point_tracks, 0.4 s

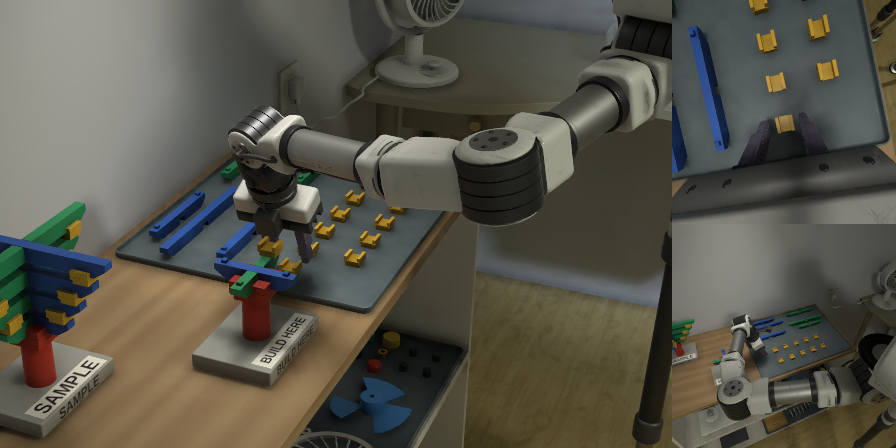R -66 37 1607, 14 67 73, 92 18 -35, 40. Base. Camera 814, 1 -89 -46
0: (273.8, 191.2, 1.519)
1: (270.3, 244.9, 1.617)
2: (308.3, 252.8, 1.596)
base: (0.000, 0.000, 0.000)

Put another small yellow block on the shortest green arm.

0: (273.9, 201.0, 1.525)
1: (270.4, 253.9, 1.623)
2: (308.2, 261.9, 1.603)
